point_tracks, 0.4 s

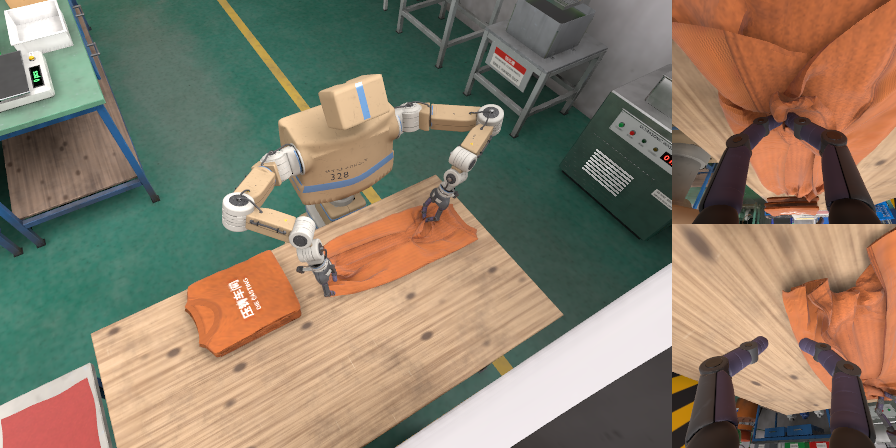R -9 213 1386, 30 56 77, 13 -82 55, 36, tips 0 -27 146, 0 26 147. L 369 -26 1630, -29 64 72, 43 75 -49, 0, tips 0 8 147, 0 -8 148. Base. Camera 2178, 1 -55 -83
0: (321.4, 267.8, 1.294)
1: (331.4, 291.8, 1.371)
2: (333.6, 277.1, 1.402)
3: (0.000, -0.027, 0.146)
4: (0.000, 0.026, 0.147)
10: (439.6, 196.5, 1.544)
11: (426.9, 218.4, 1.625)
12: (424.2, 214.8, 1.634)
13: (0.000, 0.008, 0.147)
14: (0.000, -0.008, 0.148)
base: (0.000, 0.000, 0.000)

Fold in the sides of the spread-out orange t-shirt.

10: (439.6, 196.5, 1.544)
11: (429.2, 221.7, 1.616)
12: (421.9, 211.6, 1.643)
13: (0.000, 0.027, 0.146)
14: (0.000, -0.027, 0.146)
